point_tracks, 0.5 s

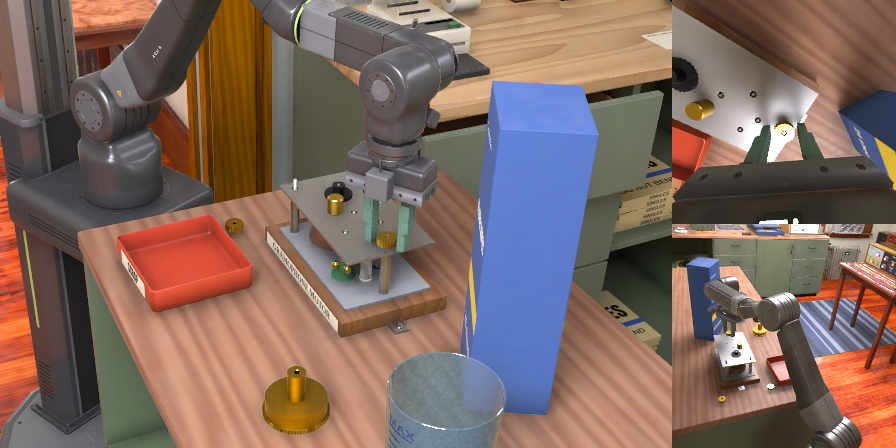R 68 16 1369, -3 85 53, 87 28 -40, 37. Base. Camera 850, 3 -85 -52
0: (391.7, 155.9, 1.306)
1: (367.3, 229.2, 1.380)
2: (405.4, 241.4, 1.358)
base: (0.000, 0.000, 0.000)

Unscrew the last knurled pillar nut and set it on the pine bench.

0: (391.5, 155.6, 1.306)
1: (382.7, 231.1, 1.377)
2: (389.2, 238.7, 1.361)
